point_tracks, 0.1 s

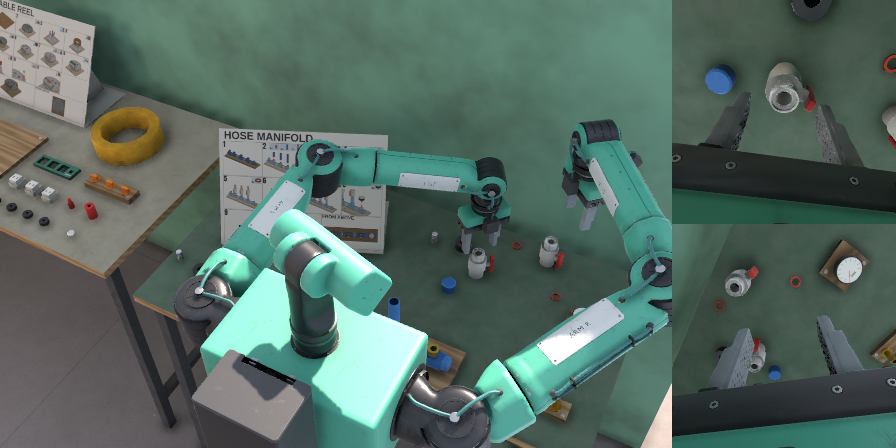R 521 -23 1651, 5 69 72, 23 69 -68, 60. L 338 47 1806, 3 70 71, 94 -27 22, 60. Base. Camera 1443, -5 -70 -71
0: (587.1, 171.1, 1.565)
1: (568.7, 200.1, 1.678)
2: (585.3, 225.2, 1.624)
10: (483.9, 206.3, 1.720)
11: (493.6, 238.2, 1.815)
12: (463.1, 247.5, 1.797)
base: (0.000, 0.000, 0.000)

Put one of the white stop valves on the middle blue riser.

0: (587.1, 171.1, 1.564)
1: (568.7, 200.1, 1.678)
2: (585.3, 225.3, 1.623)
10: (484.1, 207.1, 1.719)
11: (492.2, 236.6, 1.819)
12: (465.4, 250.4, 1.791)
